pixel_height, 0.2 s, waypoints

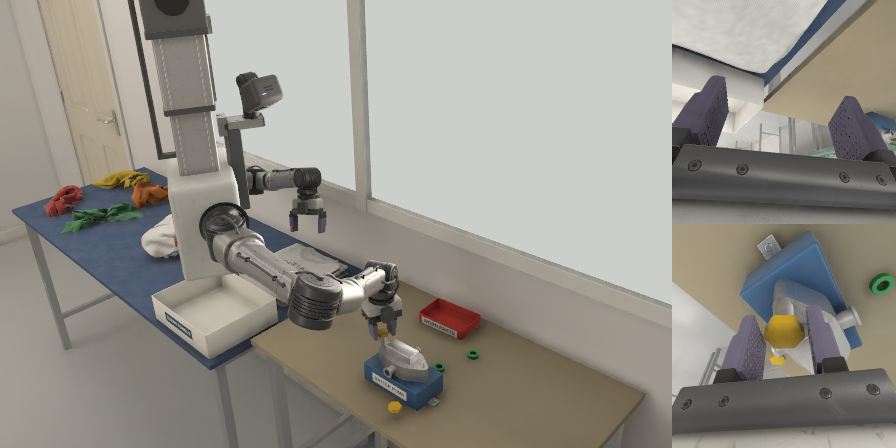R 65 1029 1407, 0 100 0, 94 0 35, 40. L -154 983 1947, -5 94 -34, 92 -9 -39, 94. Base. Camera 1173, -3 45 89, 100 6 0

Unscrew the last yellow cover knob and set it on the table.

R381330144500506500480 L307228190
